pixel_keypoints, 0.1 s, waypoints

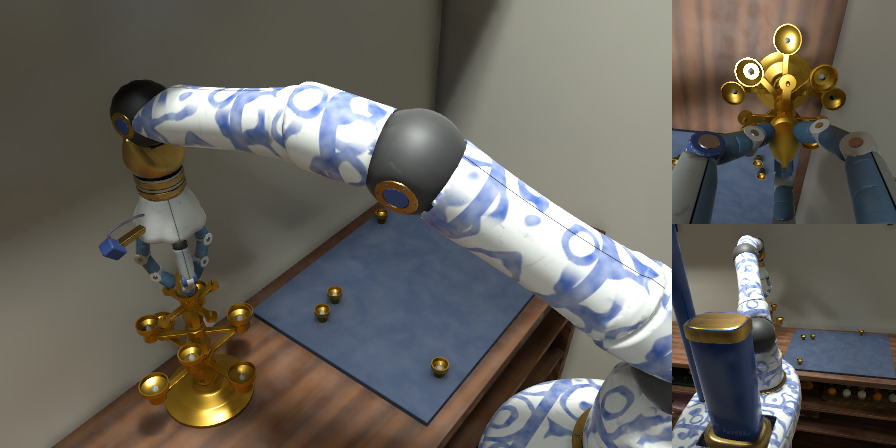R -209 75 847, 3 80 60, -45 -53 72, 20, tips 0 -18 146, 16 9 146, -16 9 147. Base. Camera 802, -3 -80 -60

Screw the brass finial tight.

R331474499344589506352571495t500512494i483494492m517490490 B500500500
